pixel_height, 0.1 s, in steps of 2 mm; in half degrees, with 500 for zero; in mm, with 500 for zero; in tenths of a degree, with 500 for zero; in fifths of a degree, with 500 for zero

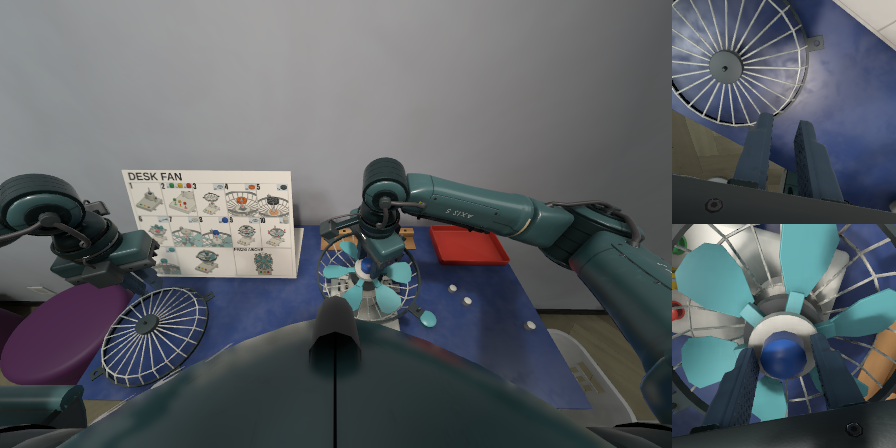R 69 411 256, 0 100 -1, -44 0 90, 42. L -360 397 200, -1 100 -1, 94 1 33, 19. Base. Head 0 48. Camera 1388, 0 74 67, 100 0 0

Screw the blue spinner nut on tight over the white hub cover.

R368263489500466500500 L147284496 B500500500
